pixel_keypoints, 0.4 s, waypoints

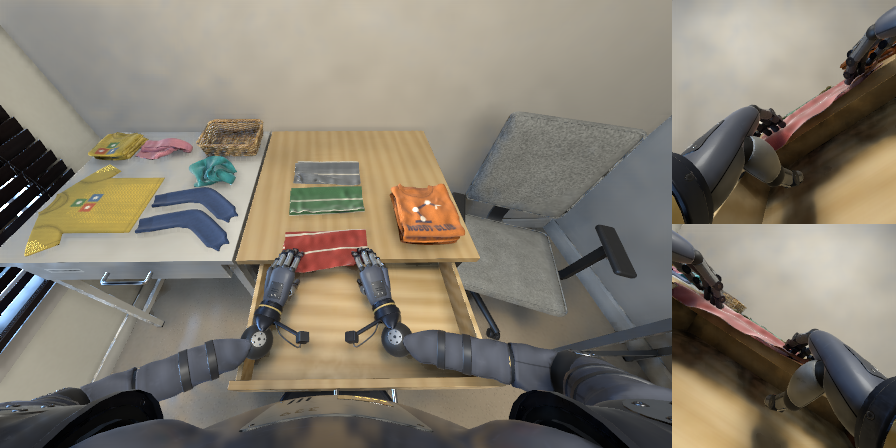R 65 131 695, -24 -18 95, -14 -96 -22, 76, tips 15 2 124, 21 92 125, 4 93 125, -13 93 121, -27 93 108. L -112 133 694, 22 -19 96, -12 97 22, 76, tips 15 -2 124, 21 -92 125, 4 -93 125, -12 -93 122, -28 -94 107. Base. Head 0 52. Camera 1406, 0 -62 -79

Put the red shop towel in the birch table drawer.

R536596492523589492519548495t500500501i500498500m500495500r500499500l500500500 L444598495460589493463550498t500500500i500504500m501507499r500500500l500500500 B500500500 E499500
